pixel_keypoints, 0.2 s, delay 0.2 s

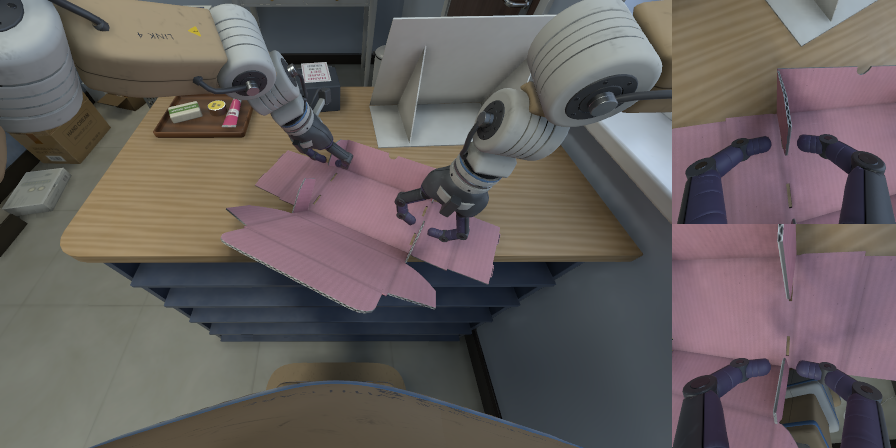R 153 9 489, -18 49 85, 87 49 -9, 26, tips 0 -22 130, 0 20 130. L -8 -135 595, 38 29 88, 83 33 -46, 26, tips 0 22 130, 0 -21 131. Base. Head 0 54. Camera 1309, 0 -58 -82

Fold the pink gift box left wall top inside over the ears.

R619448500574500499590512501t500506500i500492500 L470361500501411505489406495t500493500i500508500 B500500500
